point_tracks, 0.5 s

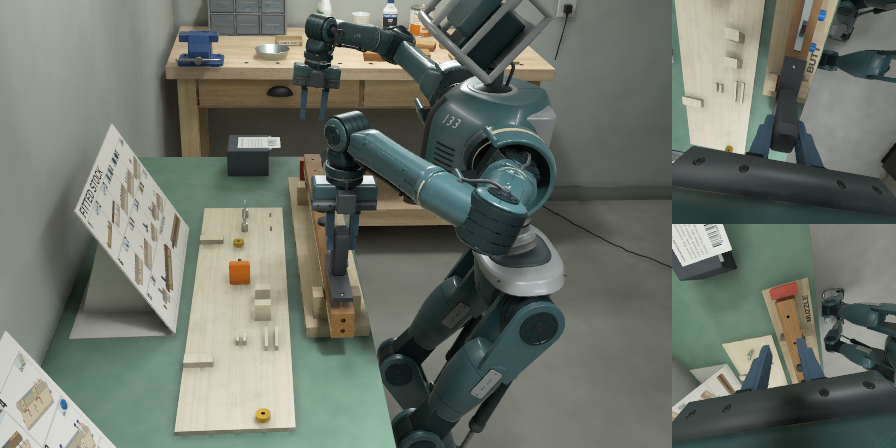R -57 -266 1901, -11 92 37, 99 7 12, 35. L 9 32 1387, -5 89 46, 99 0 11, 28. Base. Camera 1733, 3 -88 -47
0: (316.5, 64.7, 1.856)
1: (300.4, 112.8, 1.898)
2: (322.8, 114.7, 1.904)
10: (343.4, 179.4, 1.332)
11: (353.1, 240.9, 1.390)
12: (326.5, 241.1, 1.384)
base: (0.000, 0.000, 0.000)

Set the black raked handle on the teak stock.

0: (316.5, 64.8, 1.856)
1: (300.4, 112.9, 1.898)
2: (322.8, 114.8, 1.904)
10: (343.1, 187.8, 1.340)
11: (345.2, 248.8, 1.396)
12: (333.8, 248.8, 1.393)
